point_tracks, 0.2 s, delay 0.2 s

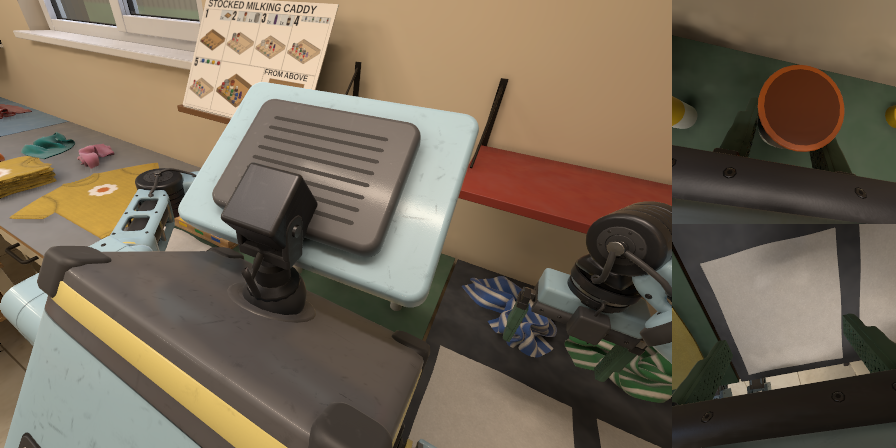R 320 185 465, -5 82 57, 86 32 -39, 110. L -45 -34 1009, 30 32 90, 86 32 -40, 44. Base. Camera 607, 5 -82 -57
0: (594.7, 292.5, 0.396)
1: (505.2, 329.4, 0.490)
2: (605.7, 371.5, 0.440)
10: (306.8, 197.3, 0.901)
11: (329.6, 215.3, 0.996)
12: (312.6, 209.1, 1.022)
base: (0.000, 0.000, 0.000)

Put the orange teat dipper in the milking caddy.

0: (594.8, 292.7, 0.396)
1: (505.2, 329.5, 0.490)
2: (605.8, 371.6, 0.439)
10: (296.3, 187.1, 0.852)
11: (319.8, 206.6, 0.949)
12: (304.9, 201.3, 0.971)
